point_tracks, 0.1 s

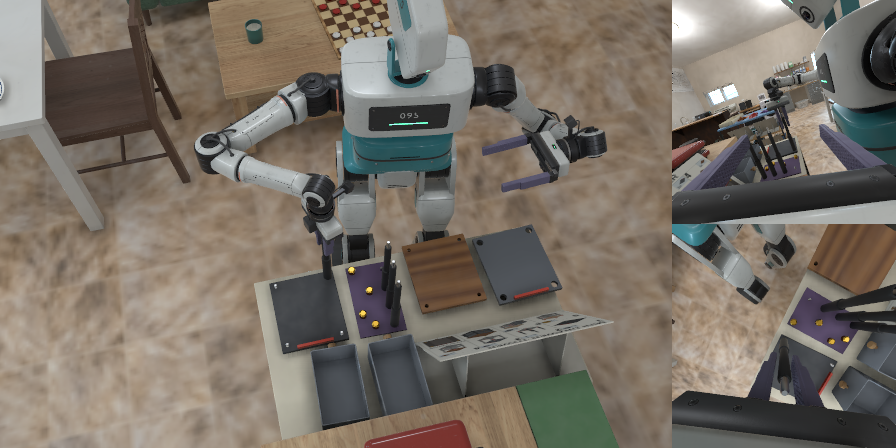R -29 57 1873, 4 52 85, 51 73 -46, 27. L 408 -141 1810, -97 25 -4, -21 -72 66, 128. Base. Camera 1819, -3 -52 -85
0: (321.5, 220.8, 1.771)
1: (319.5, 237.9, 1.884)
2: (328.5, 251.2, 1.862)
10: (540.7, 155.7, 1.815)
11: (485.2, 148.5, 1.859)
12: (506.3, 187.3, 1.761)
base: (0.000, 0.000, 0.000)

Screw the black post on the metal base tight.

0: (321.6, 220.9, 1.770)
1: (316.4, 240.6, 1.880)
2: (331.7, 248.5, 1.866)
10: (540.6, 155.4, 1.815)
11: (485.2, 148.5, 1.859)
12: (506.4, 187.1, 1.761)
